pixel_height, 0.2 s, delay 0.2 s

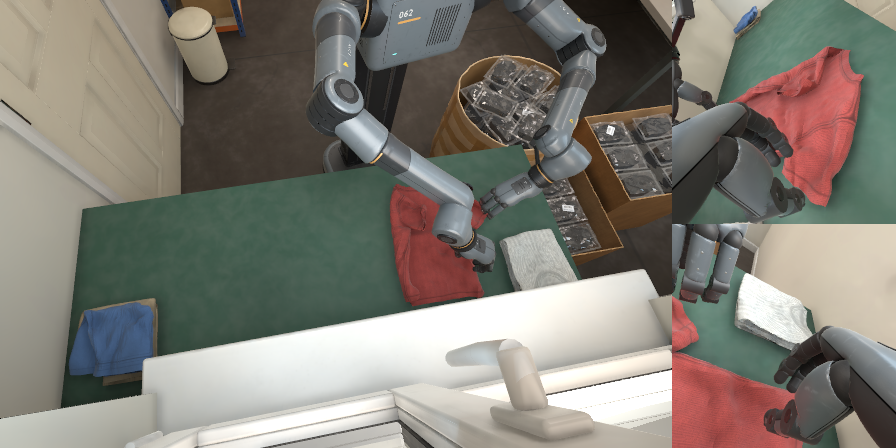R 365 884 268, 0 100 -3, 97 -1 -22, 29, tips 17 24 124, 26 70 125, 6 70 125, -15 70 121. L 466 893 430, 0 100 0, 91 0 41, 36, tips 16 -21 124, 26 -73 125, 6 -73 125, -15 -73 121. Base. Camera 974, 1 93 38, 100 -1 0

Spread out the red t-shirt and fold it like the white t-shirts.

R474267064498489500501t500500500i500499500m500499500r500500500 L489206056500510500500t500500500i500500500m500500500r500500500
